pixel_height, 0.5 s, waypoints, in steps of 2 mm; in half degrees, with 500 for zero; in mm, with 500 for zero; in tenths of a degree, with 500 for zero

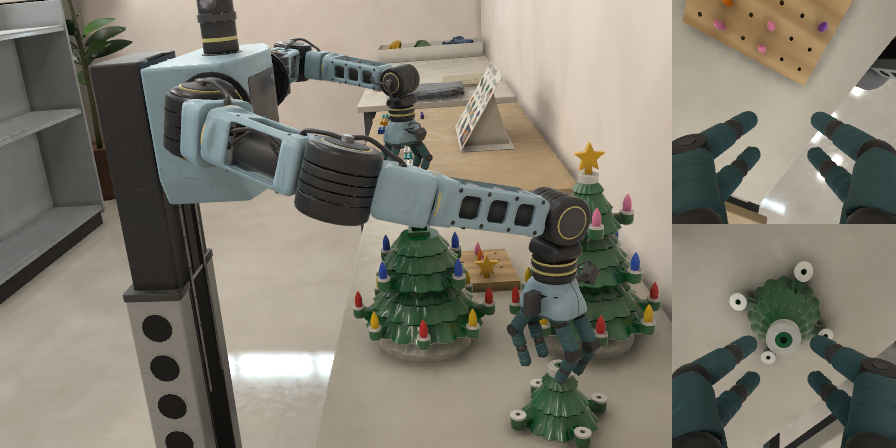R 261 537 855, 0 100 0, 56 0 -83, 45, tips 19 -31 131, 19 30 131, -19 30 130, -19 -31 131. L 123 441 1533, 0 100 0, -91 0 -41, 45, tips 19 31 131, 19 -31 131, -19 -30 131, -19 30 131. Base. Camera 1406, -3 33 94, 100 9 0

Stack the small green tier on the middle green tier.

R551370427500500500501t500500500i500500500m500500500r500500500 L404175483500500500501t500500500i500500500m500500500r500499501 B500500500
